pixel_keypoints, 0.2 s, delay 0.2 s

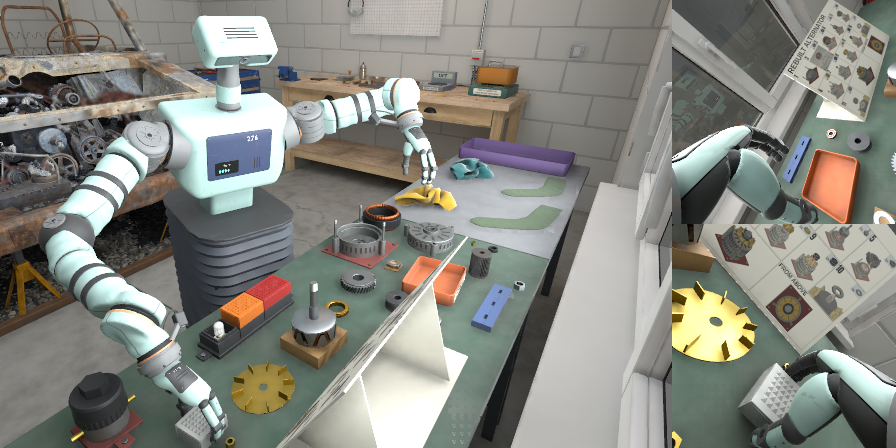R -221 322 674, -1 90 43, 86 23 -46, 63, tips 13 1 105, 18 77 105, 4 77 105. L 194 -119 1007, -1 90 43, -52 -38 77, 63, tips 13 -1 105, 20 -77 106, 6 -77 106. Base. Camera 606, 1 -90 -43

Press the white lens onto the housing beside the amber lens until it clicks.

R354710500352780492378805508t500502500i500495500m500493500 L583353500568420497589433503t500500500i500500500m500500500 B500500500
